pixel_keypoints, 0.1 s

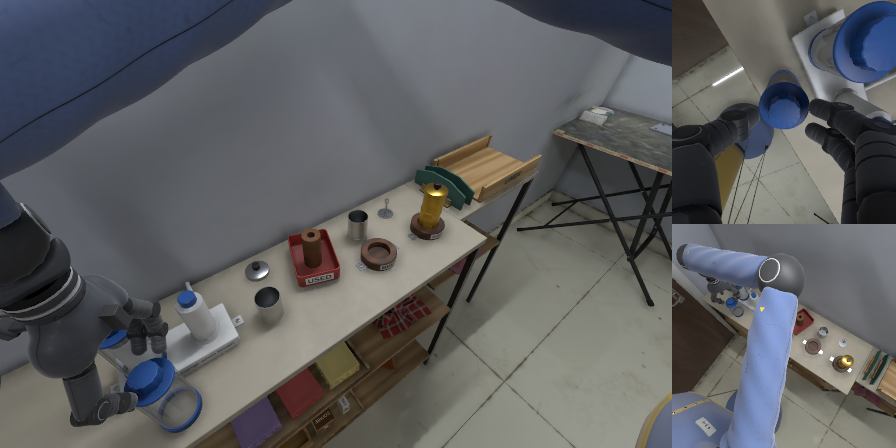R -285 208 429, 2 73 68, -8 -68 73, 54, tips 0 -39 176, 15 37 178, -15 37 178. Base. Camera 620, -1 -74 -68

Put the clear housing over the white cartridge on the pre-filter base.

R258661524295762521315683518t500500500i500500500m500500500 B500500500
